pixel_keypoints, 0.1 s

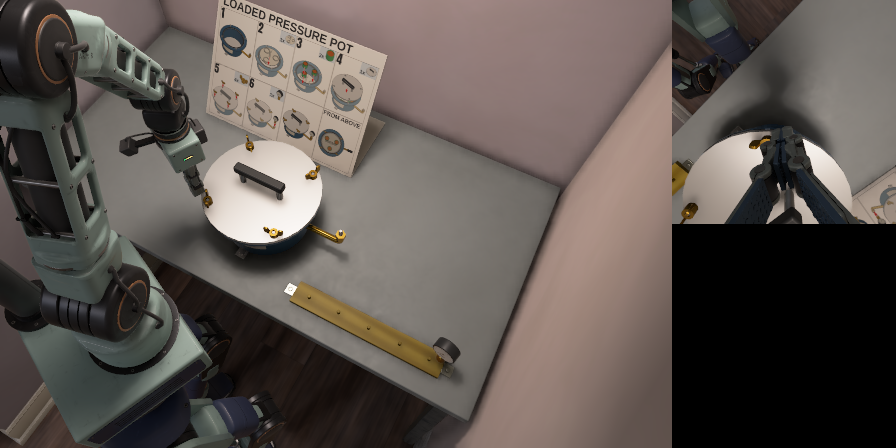R -286 -77 1085, 0 49 87, -56 -73 40, 0. Camera 1072, 0 -48 -88

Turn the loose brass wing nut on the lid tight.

R355382496372442496366428498
